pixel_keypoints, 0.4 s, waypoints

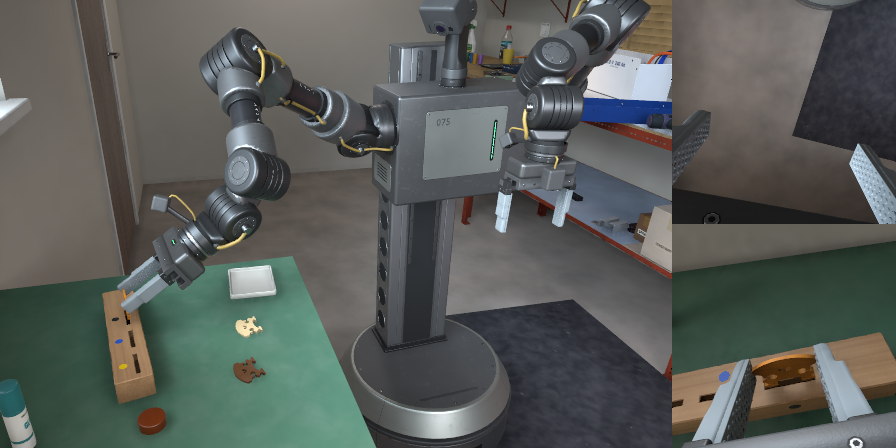R -328 113 810, -77 63 -12, -44 -38 81, 47. L 356 -4 933, -3 91 41, 96 -9 25, 110. Camera 518, 2 -91 -41

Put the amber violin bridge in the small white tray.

R360499503318597527312571520 L704401500722491500661500500
